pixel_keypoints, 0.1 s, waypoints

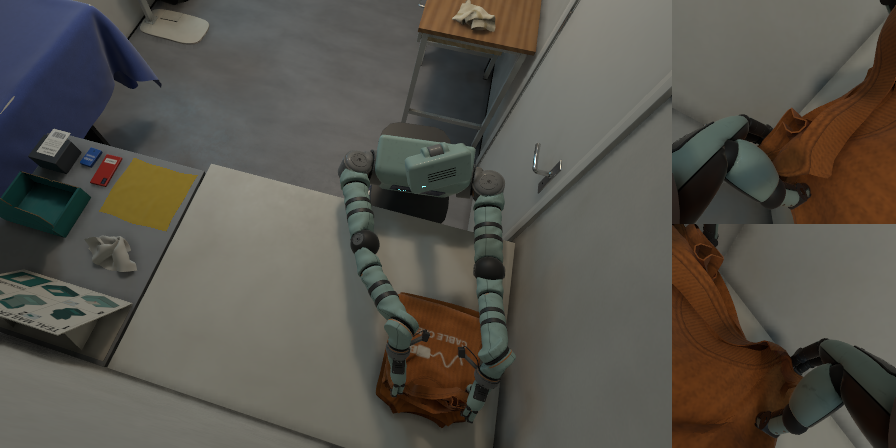R 174 455 1136, -2 56 83, -9 83 -56, 45, tips 12 9 104, 18 67 105, 4 67 106. L 369 512 1114, -5 55 84, 29 -79 54, 40, tips 13 -13 104, 17 -65 105, 4 -67 105. Base. Camera 1315, 1 -42 -91

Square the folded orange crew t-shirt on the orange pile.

R564720493558722491558753493t500501500i500500500m500501500 L642758493628763486627781497t501484498i500510498m500508499 B501501500
